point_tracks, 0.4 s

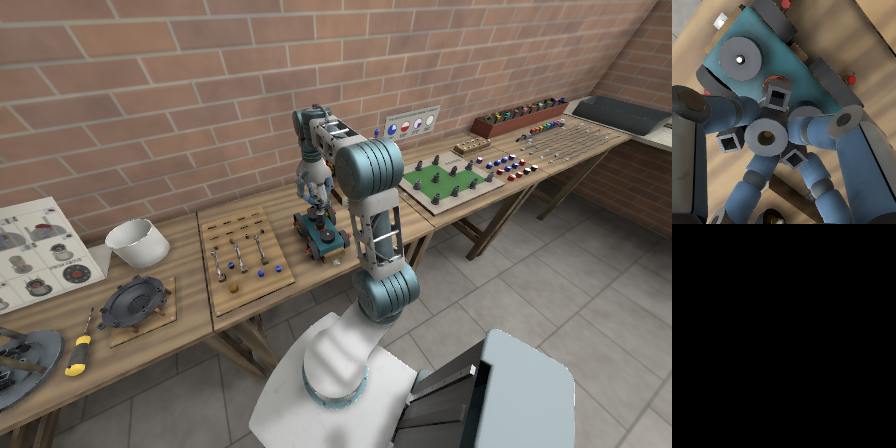R -68 -86 781, 2 70 71, -46 -63 63, 52, tips 0 -40 157, 15 0 156, 0 31 156, -19 0 156. Base. Head -54 46. Camera 1559, 0 -69 -72
0: (312.4, 168.3, 0.695)
1: (319.7, 204.4, 0.758)
2: (311.5, 192.9, 0.804)
3: (0.000, -0.040, 0.157)
4: (0.015, 0.000, 0.156)
5: (0.000, 0.031, 0.156)
6: (-0.019, 0.000, 0.156)
base: (0.000, 0.000, 0.000)
head: (-0.946, 0.810)

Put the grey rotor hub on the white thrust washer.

0: (312.6, 171.3, 0.703)
1: (319.0, 205.4, 0.771)
2: (312.5, 196.3, 0.807)
3: (0.000, -0.026, 0.153)
4: (0.007, -0.006, 0.152)
5: (-0.003, 0.020, 0.152)
6: (-0.007, -0.006, 0.150)
